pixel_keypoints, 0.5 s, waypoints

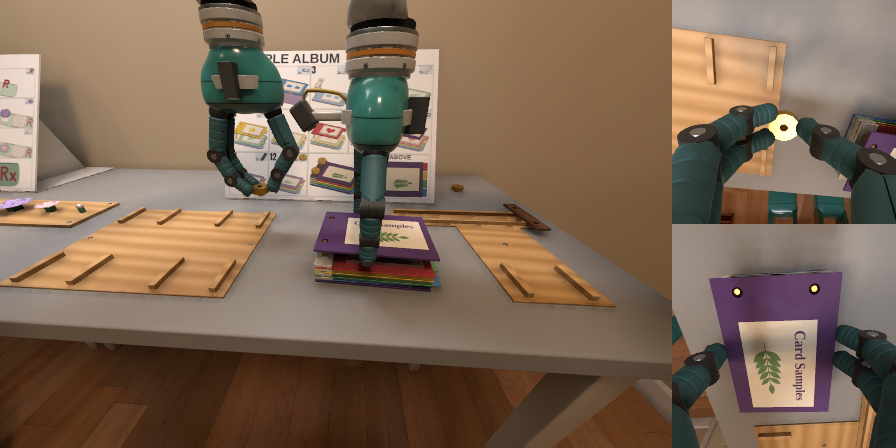R 38 -1 271, 0 88 48, 11 -48 87, 86, tips 0 -55 146, 12 48 147, -12 48 147. L -106 -59 313, 0 87 50, 100 0 0, 15, tips 0 18 145, 12 -13 146, -12 -15 146. Base. Head -3 30. Camera 189, 0 -87 -50

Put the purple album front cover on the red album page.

R538359538530548564529490506t500505500i500497500m500495500 L406283500431436500416436500t500494498i500503499m500506498 B500500500
